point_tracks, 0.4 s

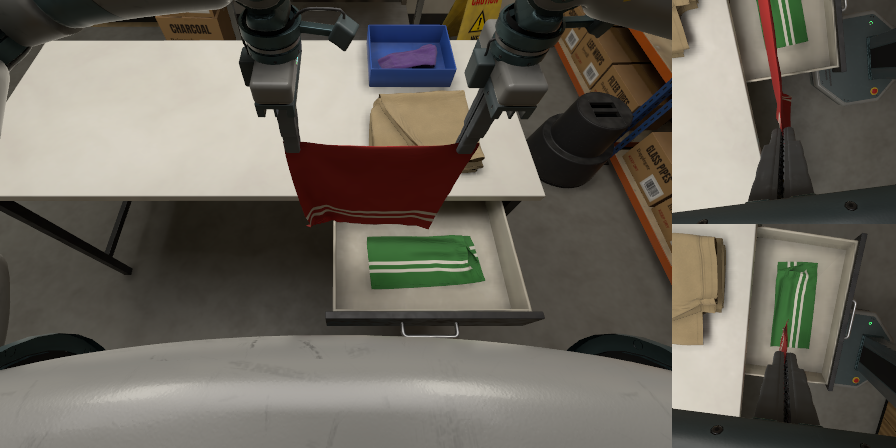R 216 -134 526, 0 45 89, -1 89 -45, 2. L -73 -136 527, 0 45 89, -2 89 -45, 2. Base. Head 0 63. Camera 1559, 0 -45 -89
0: (497.8, 81.4, 0.419)
1: (463.5, 137.5, 0.531)
2: (465.8, 148.0, 0.521)
10: (280.3, 80.0, 0.421)
11: (290.9, 146.9, 0.522)
12: (292.0, 136.5, 0.533)
base: (0.000, 0.000, 0.000)
head: (0.001, 1.097)

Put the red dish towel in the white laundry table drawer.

0: (497.4, 81.3, 0.419)
1: (463.4, 137.6, 0.531)
2: (465.7, 147.8, 0.521)
10: (280.2, 80.0, 0.421)
11: (290.9, 146.6, 0.523)
12: (292.0, 136.8, 0.532)
base: (-0.012, -0.104, 0.001)
